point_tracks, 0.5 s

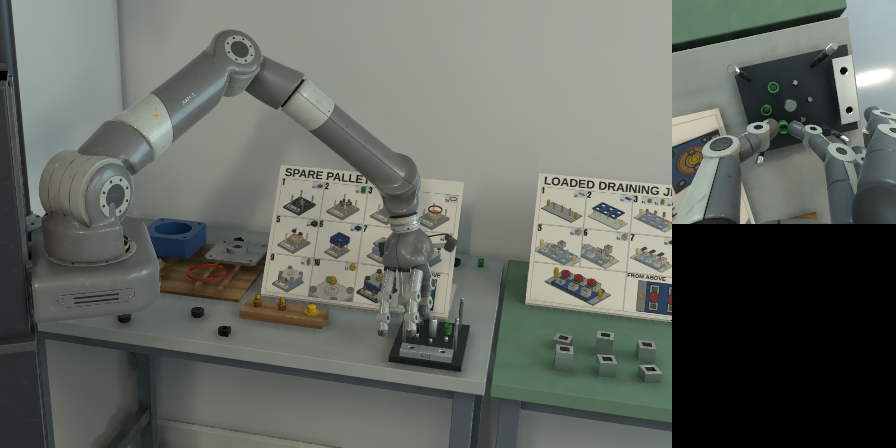R 170 180 1783, 17 97 17, -48 24 -84, 11, tips 0 -19 176, 30 109 169, 0 16 178, -30 109 168. Base. Camera 1575, 3 -94 -34
0: (409.1, 254.6, 1.763)
1: (421.6, 308.9, 1.797)
2: (415.3, 313.9, 1.770)
3: (0.000, -0.019, 0.176)
4: (0.030, 0.109, 0.169)
5: (0.000, 0.016, 0.178)
6: (-0.030, 0.109, 0.168)
base: (0.000, 0.000, 0.000)

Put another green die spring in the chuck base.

0: (407.5, 260.7, 1.770)
1: (419.6, 315.4, 1.799)
2: (415.6, 318.7, 1.782)
3: (0.000, -0.014, 0.175)
4: (0.030, 0.108, 0.169)
5: (0.000, 0.010, 0.176)
6: (-0.030, 0.109, 0.169)
